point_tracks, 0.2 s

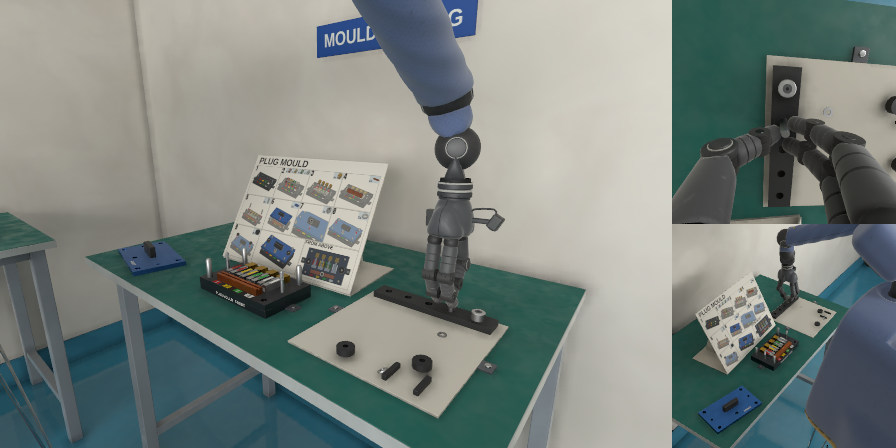R 208 128 717, -1 98 18, -64 13 -76, 4, tips 0 -15 177, 15 14 178, -15 9 178. Base. Camera 1136, -1 -97 -26
0: (451.2, 228.3, 0.695)
1: (449.8, 290.1, 0.726)
2: (444.3, 293.6, 0.708)
3: (0.000, -0.015, 0.177)
4: (0.015, 0.014, 0.178)
5: (-0.015, 0.009, 0.178)
base: (0.000, 0.000, 0.000)

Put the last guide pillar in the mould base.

0: (451.2, 228.4, 0.695)
1: (449.3, 290.4, 0.724)
2: (444.8, 293.3, 0.709)
3: (0.000, -0.006, 0.174)
4: (0.015, 0.008, 0.176)
5: (-0.015, 0.007, 0.176)
